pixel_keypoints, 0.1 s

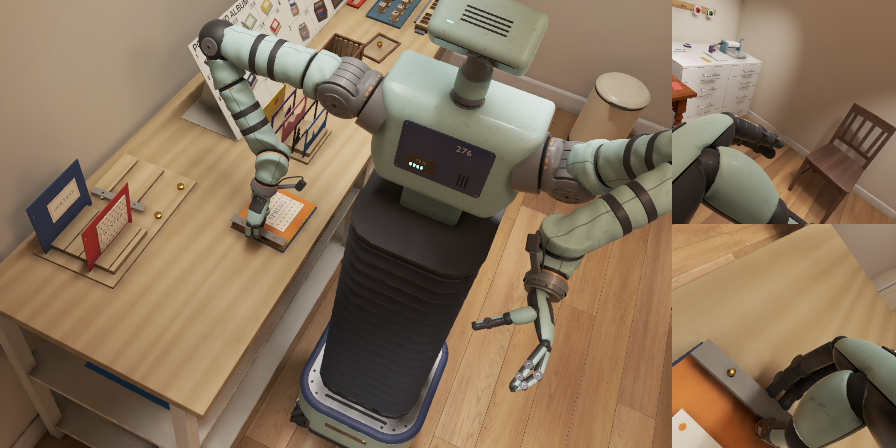R -192 13 1642, -7 47 88, -45 77 -45, 15, tips 12 25 104, 21 53 106, 5 53 105. L 233 188 957, -86 51 2, -45 -77 46, 81, tips 13 10 103, 18 -89 104, 3 -89 105. Base. Camera 1322, 11 -63 -76

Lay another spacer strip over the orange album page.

R421470502425501499421511503t500511497i499494499m500495498 L730629500 B500500500
